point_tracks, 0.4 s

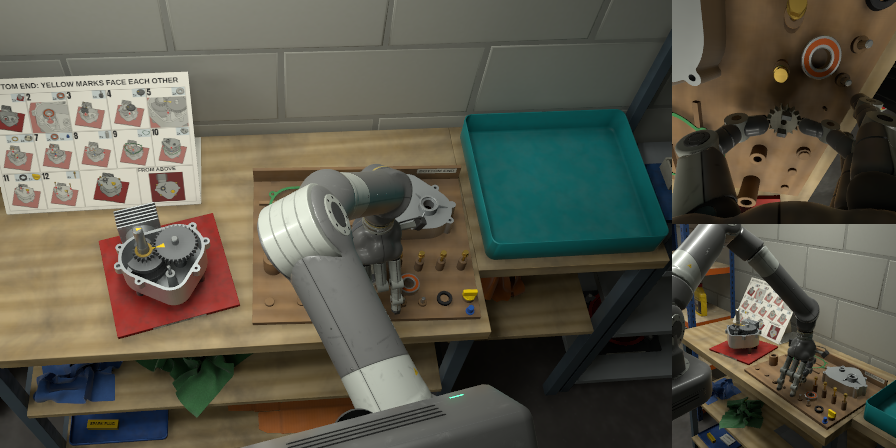R 70 93 1607, -5 54 84, 24 82 -52, 37, tips 0 -31 158, 30 95 177, 0 29 160, -30 95 176. Base. Camera 1441, 4 -54 -84
0: (374.0, 237.2, 1.507)
1: (365.1, 256.3, 1.622)
2: (372.3, 279.5, 1.592)
3: (0.000, -0.031, 0.158)
4: (0.030, 0.095, 0.177)
5: (0.000, 0.029, 0.160)
6: (-0.030, 0.095, 0.176)
base: (0.000, 0.000, 0.000)

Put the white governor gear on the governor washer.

0: (375.2, 230.7, 1.486)
1: (367.0, 253.6, 1.598)
2: (372.5, 270.9, 1.576)
3: (0.000, -0.027, 0.156)
5: (0.000, 0.022, 0.157)
6: (-0.030, 0.094, 0.176)
